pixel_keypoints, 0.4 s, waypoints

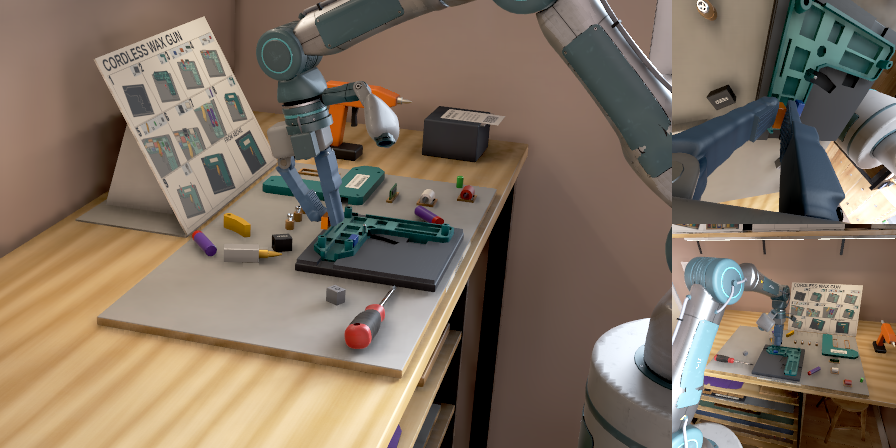R -6 -12 1642, 24 94 25, 93 -14 -34, 9. Base. Camera 628, 5 -94 -35

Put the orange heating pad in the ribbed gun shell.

R475382503489498502502495504
